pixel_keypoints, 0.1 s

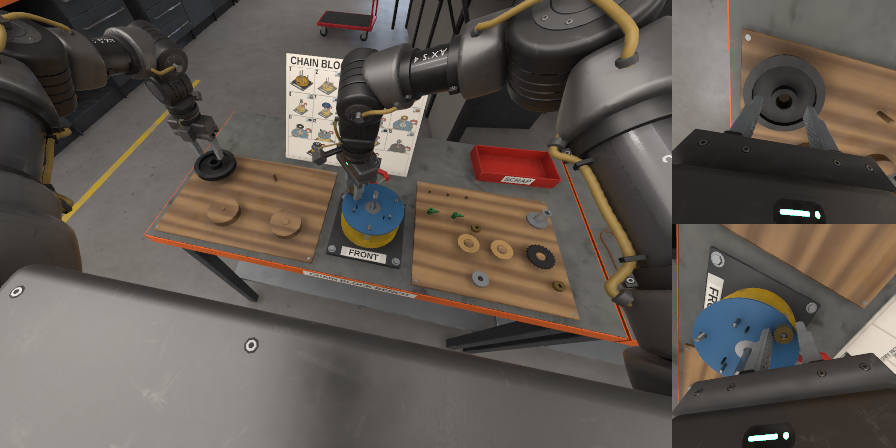R 46 -90 624, 1 52 85, -45 -76 47, 33. L -391 -219 734, 0 52 85, 98 19 -11, 58. Base. Camera 589, 0 -52 -86

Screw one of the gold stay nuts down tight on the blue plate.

R520395499525454507508441492 L353341500 B500500500
